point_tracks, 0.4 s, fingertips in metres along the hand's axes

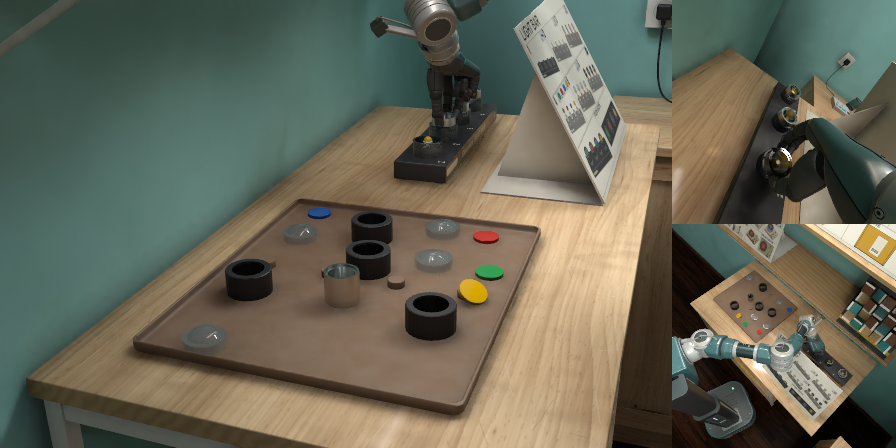R 195 -192 1508, 3 92 40, 50 -36 79, 36, tips 14 20 124, 23 72 125, 6 70 124, -10 43 56, -22 42 51. Base. Camera 494, -3 -92 -39
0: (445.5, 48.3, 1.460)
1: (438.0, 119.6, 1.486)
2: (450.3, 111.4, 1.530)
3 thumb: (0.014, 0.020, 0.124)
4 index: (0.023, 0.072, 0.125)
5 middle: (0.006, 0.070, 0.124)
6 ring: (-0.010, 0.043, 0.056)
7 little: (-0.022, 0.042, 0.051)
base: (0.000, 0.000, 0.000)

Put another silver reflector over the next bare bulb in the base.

0: (445.4, 49.3, 1.460)
1: (437.2, 121.1, 1.483)
2: (450.8, 112.1, 1.532)
3 thumb: (0.014, 0.017, 0.125)
4 index: (0.023, 0.076, 0.125)
5 middle: (0.006, 0.074, 0.125)
6 ring: (-0.010, 0.042, 0.056)
7 little: (-0.021, 0.041, 0.052)
